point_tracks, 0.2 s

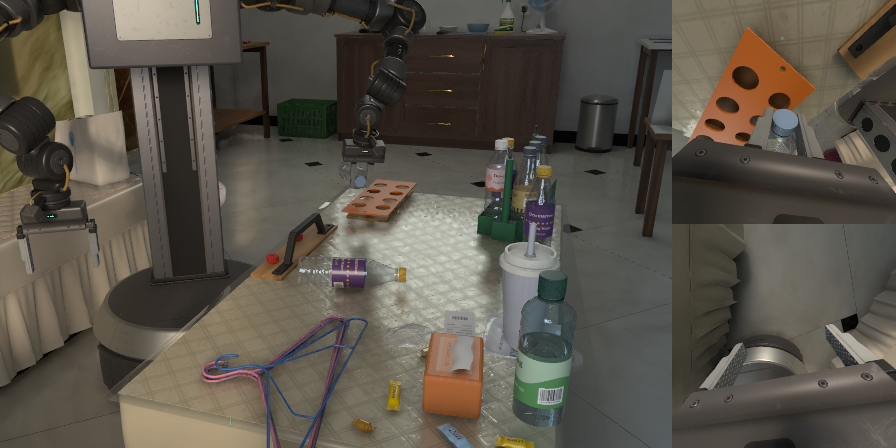R -537 78 1233, 1 94 34, -97 9 -22, 110. L 66 -116 1743, -8 84 53, -99 -1 -14, 30. Base. Camera 584, -1 -94 -34
0: (52.2, 204.4, 1.192)
1: (97.1, 259.0, 1.247)
2: (26.5, 265.9, 1.218)
10: (363.6, 142.1, 1.679)
11: (349.9, 181.3, 1.739)
12: (367.8, 181.6, 1.746)
base: (0.000, 0.000, 0.000)

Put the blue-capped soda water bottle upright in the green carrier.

0: (52.0, 204.4, 1.192)
1: (96.9, 259.0, 1.246)
2: (26.4, 265.9, 1.218)
10: (376.4, 138.2, 1.642)
11: (363.7, 180.0, 1.695)
12: (380.3, 179.0, 1.708)
